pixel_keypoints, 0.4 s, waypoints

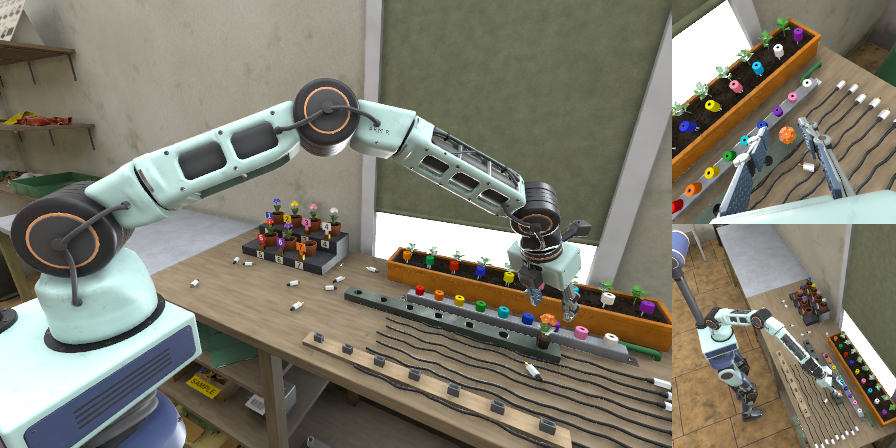R 446 165 655, 49 67 56, 51 30 -80, 52. Base. Camera 516, -1 -94 -35

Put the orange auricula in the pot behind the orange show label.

R700598527 B500500500
